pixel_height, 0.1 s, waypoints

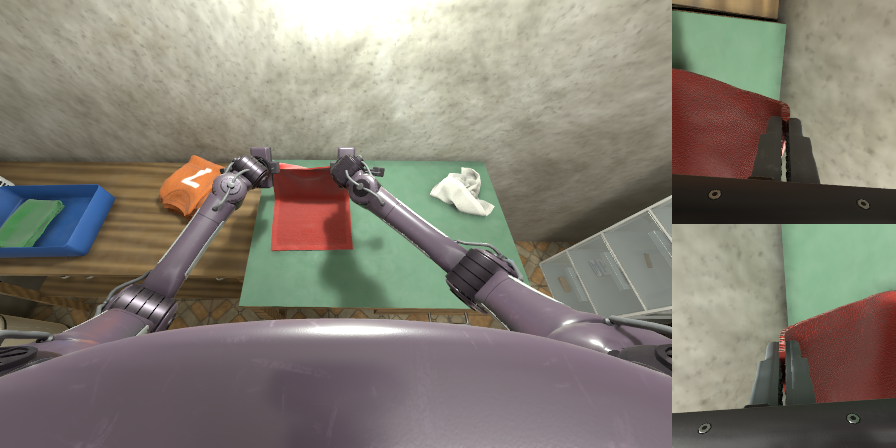R 29 606 565, 0 67 74, 1 74 -67, 3. L -208 605 565, 0 67 74, 0 -74 67, 3. Base. Head 0 60. Camera 779, 0 87 50, 100 0 0

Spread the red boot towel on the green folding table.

R344166173500500500497 L270166172500500500497 B500500500 E505498
